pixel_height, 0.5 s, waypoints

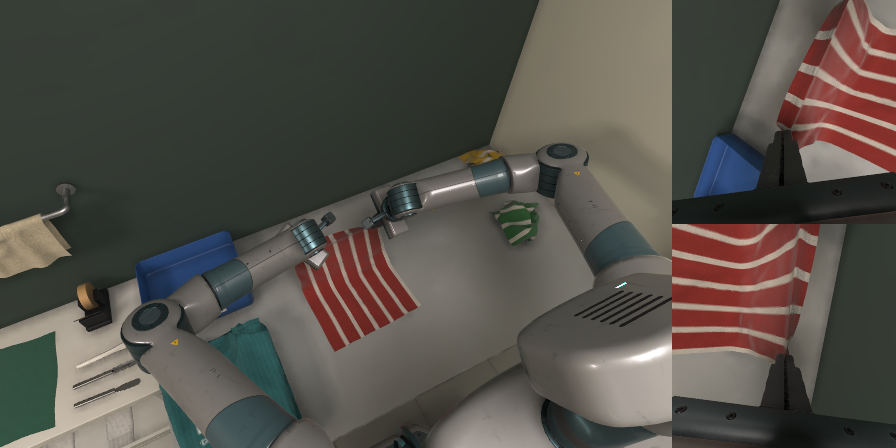R 81 935 716, -20 88 43, -36 -47 81, 2. L -140 936 615, -20 88 43, 79 40 -46, 2. Base. Camera 1119, -3 79 61, 100 4 0

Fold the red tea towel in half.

R379230176500500499498 L303264178500499501498 B500500500
